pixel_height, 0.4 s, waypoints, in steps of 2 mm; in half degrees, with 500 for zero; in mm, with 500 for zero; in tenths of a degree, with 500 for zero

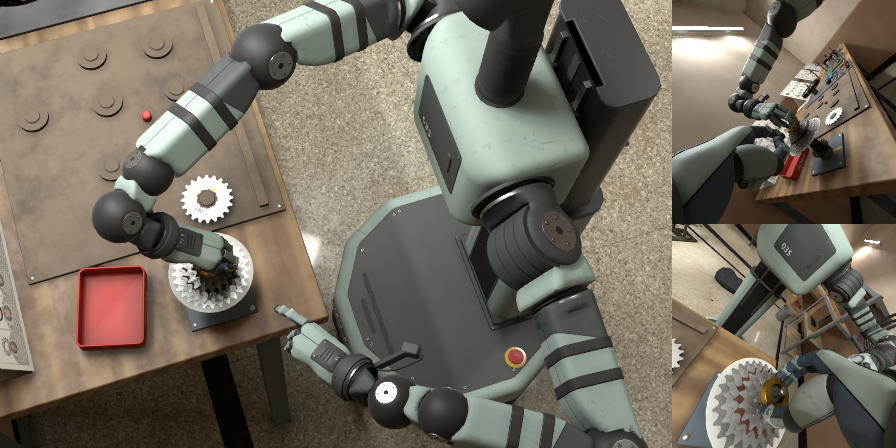R -170 1460 522, 0 100 0, 99 0 -10, 34, tips 13 18 104, 20 63 105, 5 64 105, -8 36 47. L -30 1455 398, -38 88 29, 70 48 -54, 0, tips 27 -65 79, 24 -93 102, 4 -34 54, -8 -32 49. Base. Camera 2453, 1 93 37, 100 -1 0

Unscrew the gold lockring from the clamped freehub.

R206260497500474500501t500498500i500500500m500499500r500499501 L299339499t501499500i500500500m500500500r500500501 B500500500
